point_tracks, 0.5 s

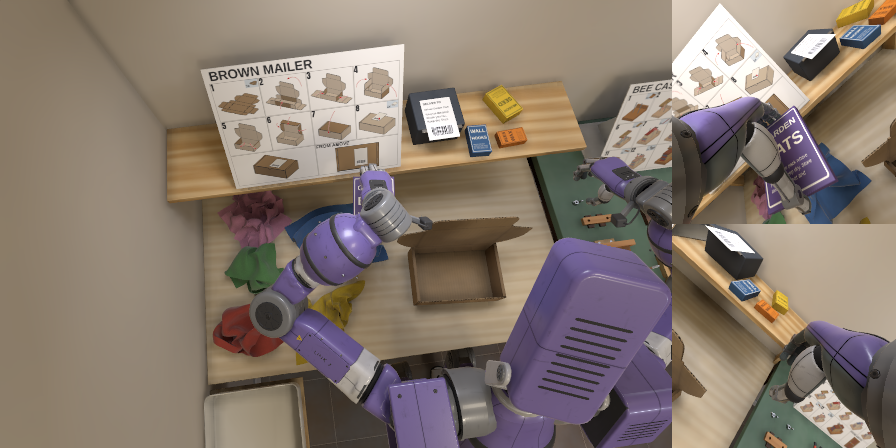R 581 -84 937, 7 23 97, -26 -94 24, 44, tips 15 17 124, 21 76 125, 4 76 126, -13 76 122. L 88 -50 916, -8 31 95, -1 95 -31, 96, tips 17 25 117, 22 -115 119, 4 -115 123, -12 -114 117. Base. Camera 1216, -1 -32 -95
0: (615.8, 168.6, 0.820)
1: (590.3, 199.8, 0.929)
2: (579.1, 174.6, 0.944)
3: (0.015, 0.017, 0.124)
4: (0.021, 0.076, 0.125)
5: (0.004, 0.076, 0.126)
6: (-0.013, 0.076, 0.122)
10: (383.6, 178.9, 0.803)
11: (374.1, 225.1, 0.898)
12: (373.0, 177.6, 0.935)
13: (0.017, 0.025, 0.117)
14: (0.022, -0.115, 0.119)
15: (0.004, -0.115, 0.123)
16: (-0.012, -0.114, 0.117)
base: (0.000, 0.000, 0.000)

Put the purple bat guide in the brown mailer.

0: (615.2, 168.5, 0.821)
1: (589.9, 199.9, 0.929)
2: (578.6, 174.5, 0.945)
3: (0.015, 0.018, 0.124)
4: (0.021, 0.077, 0.125)
10: (383.3, 178.7, 0.803)
11: (373.8, 225.0, 0.898)
12: (372.8, 177.5, 0.935)
13: (0.012, 0.020, 0.118)
14: (0.022, -0.100, 0.124)
15: (0.005, -0.097, 0.126)
16: (-0.011, -0.110, 0.119)
base: (0.001, -0.042, 0.000)
